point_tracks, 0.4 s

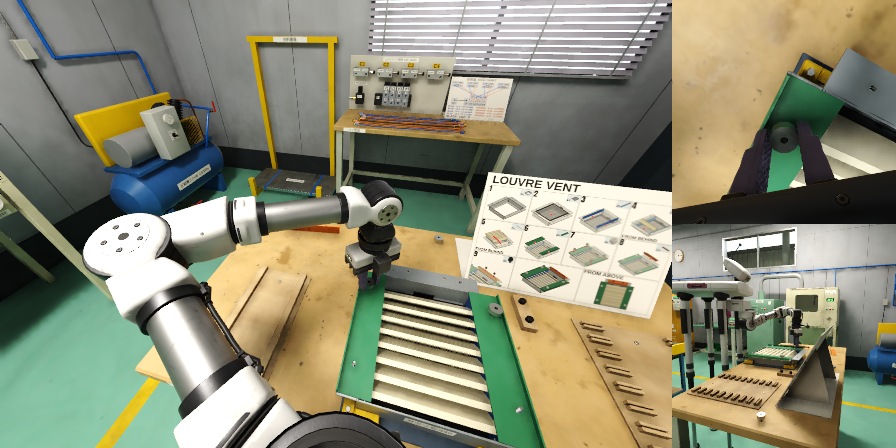R 79 135 572, 0 77 63, 91 -27 33, 26. Base. Head 0 39. Camera 550, 0 -78 -63
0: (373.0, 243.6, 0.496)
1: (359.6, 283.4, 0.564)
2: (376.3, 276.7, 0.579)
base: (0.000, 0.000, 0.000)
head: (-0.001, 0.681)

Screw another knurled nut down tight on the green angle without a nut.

0: (373.0, 243.9, 0.495)
1: (360.8, 276.9, 0.579)
2: (375.6, 283.9, 0.563)
